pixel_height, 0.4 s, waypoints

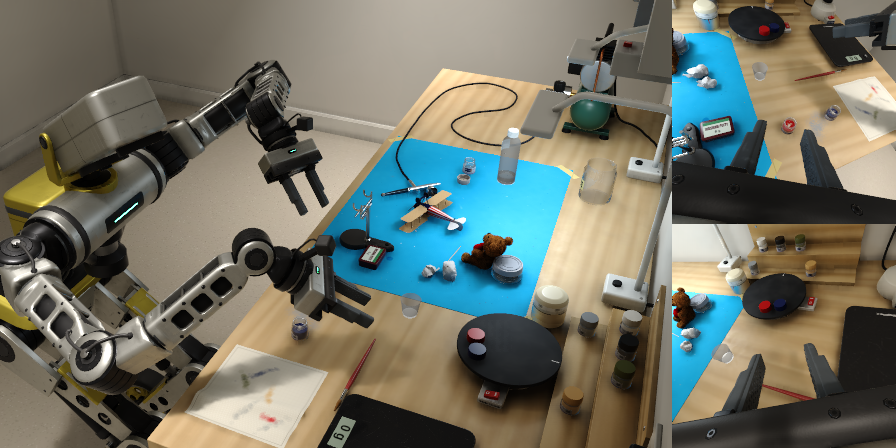R 49 790 916, 82 57 4, 5 -1 -100, 45. L -41 771 1200, 46 65 -61, -80 0 -60, 40. Camera 935, 0 56 83, 100 -1 0

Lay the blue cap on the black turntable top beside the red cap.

done
